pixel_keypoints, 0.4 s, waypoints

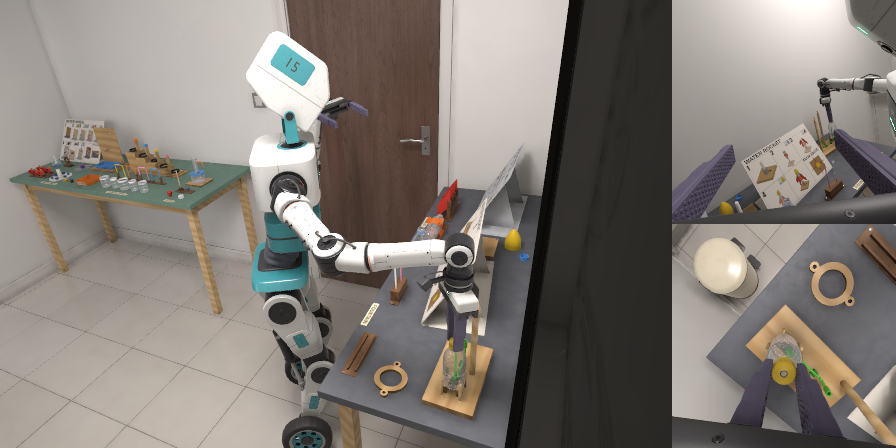R 290 285 1117, 8 88 47, -14 -45 88, 29. L 55 -404 1753, 51 45 -73, -85 41 -34, 128. Base. Camera 987, -9 -88 -47

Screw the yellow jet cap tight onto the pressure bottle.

R619614500622685495613659505 L497329500 B500500500
